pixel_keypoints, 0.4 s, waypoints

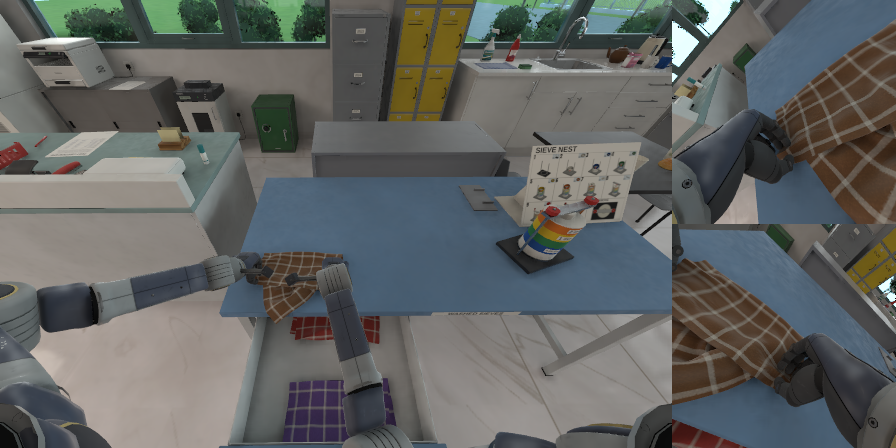R -20 183 764, -1 68 73, 0 -73 68, 13, tips 16 37 121, 21 64 124, 4 66 124, -12 65 122, -27 67 109. L -252 169 779, 0 68 73, 0 73 -68, 14, tips 15 -35 122, 21 -62 124, 4 -66 124, -13 -64 122, -27 -66 109. Base. Head 0 44. Camera 1477, 0 -72 -70

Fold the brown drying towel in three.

R492555502493592508493583496t502518494i500487497m500493499r500497500l500497500 L410545501420582508421574496t502479492i499513496m500508498r500504500l500505500 B500500500
